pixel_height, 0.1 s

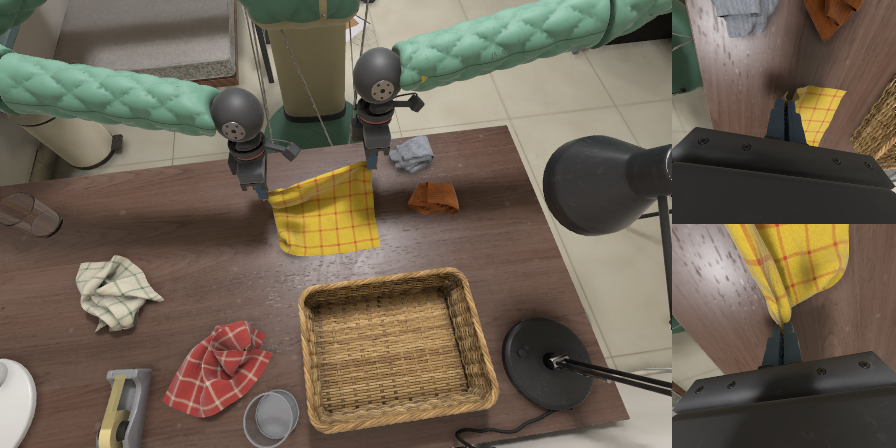R -170 662 363, 2 98 -18, 9 -18 -98, 3. L 70 638 424, 1 98 -18, 9 -18 -98, 3. Base. Camera 740, -1 92 40, 100 1 0

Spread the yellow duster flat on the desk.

R263187064508500501498 L368159080507500500502 B500500500
